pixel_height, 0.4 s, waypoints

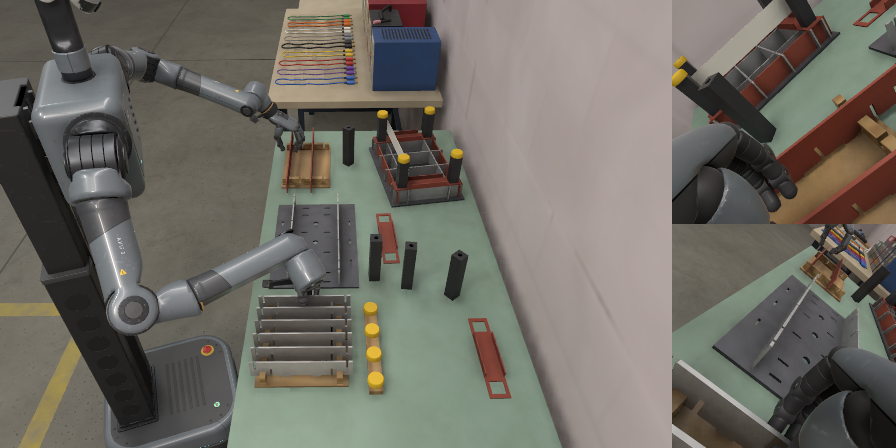R -86 983 880, 0 100 0, -1 0 100, 10, tips 17 32 123, 24 58 125, 6 59 124, -13 55 121. L -170 959 1562, 0 100 0, -100 0 0, 30, tips 17 -24 124, 26 -70 125, 6 -70 125, -15 -70 121. Base. Camera 1044, 0 64 76, 100 1 0

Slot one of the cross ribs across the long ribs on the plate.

R303295061500500500490t499505500i500496500m500492500r500498499 L288146084500500500501t500500500i500499500m500500500r500500500 B500500500
